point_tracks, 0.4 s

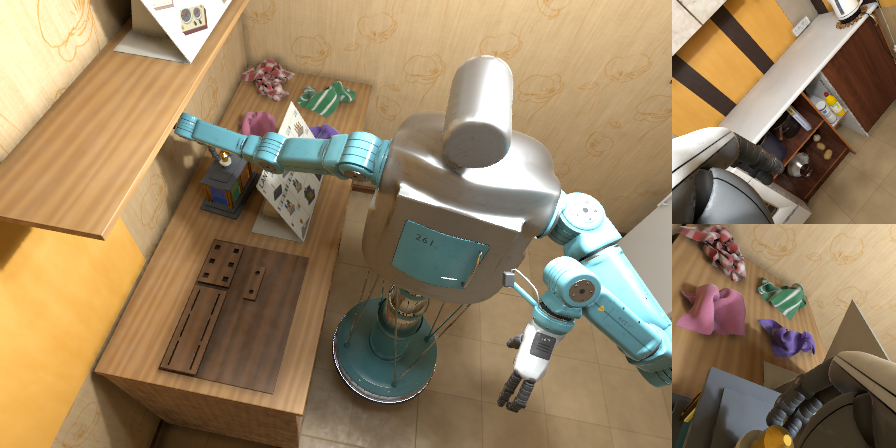R -384 -239 1444, -7 58 81, 68 -57 46, 28, tips 13 23 124, 24 66 125, 6 67 125. L 330 283 806, -7 57 82, 33 -76 56, 96, tips 15 12 123, 21 -106 124, 4 -106 125. Base. Camera 1271, 7 -57 -82
0: (217.2, 126.3, 1.347)
1: (217.1, 156.6, 1.433)
2: (228.3, 149.7, 1.456)
3: (0.013, 0.023, 0.124)
4: (0.024, 0.066, 0.125)
5: (0.006, 0.067, 0.125)
10: (536.3, 350.4, 0.708)
11: (510.6, 343.1, 0.838)
12: (504.6, 401.4, 0.773)
13: (0.015, 0.012, 0.123)
14: (0.021, -0.106, 0.124)
15: (0.004, -0.106, 0.125)
base: (0.000, 0.000, 0.000)

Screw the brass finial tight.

0: (217.1, 126.5, 1.348)
1: (221.1, 158.9, 1.430)
2: (224.3, 147.8, 1.460)
3: (0.014, 0.022, 0.124)
4: (0.024, 0.071, 0.125)
5: (0.006, 0.071, 0.125)
10: (536.5, 350.5, 0.708)
11: (510.8, 343.2, 0.838)
12: (504.8, 401.4, 0.773)
